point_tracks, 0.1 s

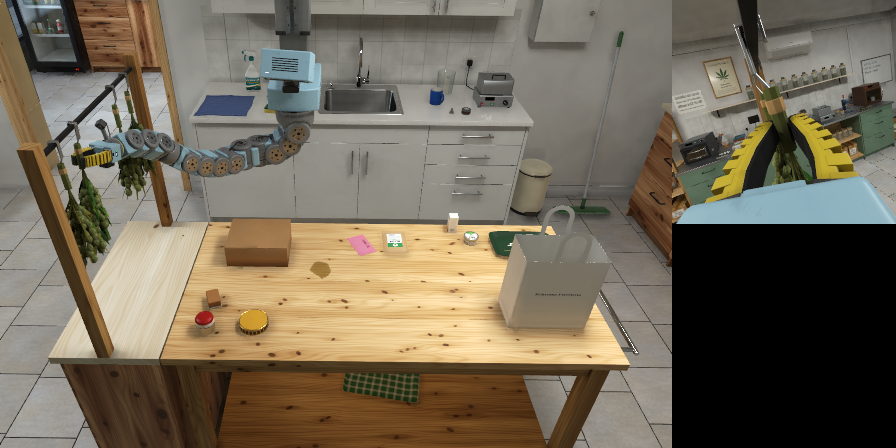R -743 -182 1490, -27 37 -89, -96 -17 22, 15. Base. Camera 2207, 1 -82 -58
0: (106.3, 150.1, 1.597)
1: (83.7, 161.1, 1.486)
2: (73.4, 159.3, 1.494)
base: (0.000, 0.000, 0.000)

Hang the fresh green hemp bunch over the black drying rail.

0: (106.0, 150.7, 1.597)
1: (87.4, 162.5, 1.484)
2: (69.2, 159.4, 1.498)
